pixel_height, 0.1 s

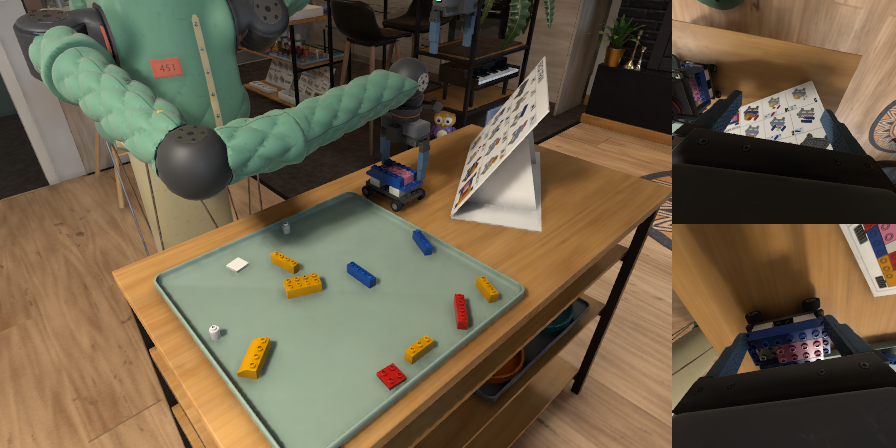R 145 484 973, 0 100 0, 64 0 -76, 105. L 284 259 1202, 0 100 0, 82 0 57, 110. Base. Camera 558, -2 55 83, 100 3 0

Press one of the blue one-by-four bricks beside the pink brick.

R401165077 L449044300500500500500 B500500500
